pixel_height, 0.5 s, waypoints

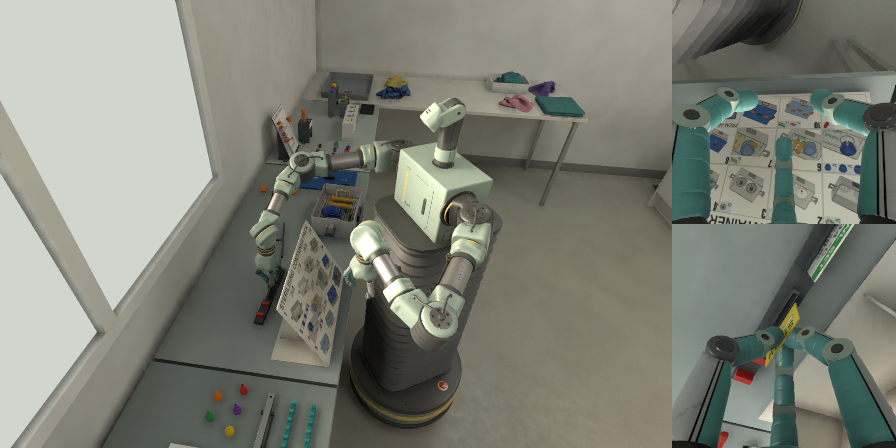R -225 1067 992, 0 100 0, 98 0 -20, 0, tips 0 -9 146, 6 4 146, -6 4 146. L 104 904 823, 4 98 17, 27 15 -95, 54, tips 0 35 146, 30 -17 147, -31 -18 147. Base. Camera 1143, 1 63 78, 100 -2 0

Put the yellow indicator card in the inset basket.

R267262169500500500500t500511495i486491491m513493491 L364285239500500500501t500500500i500500500m500500500 B500500500
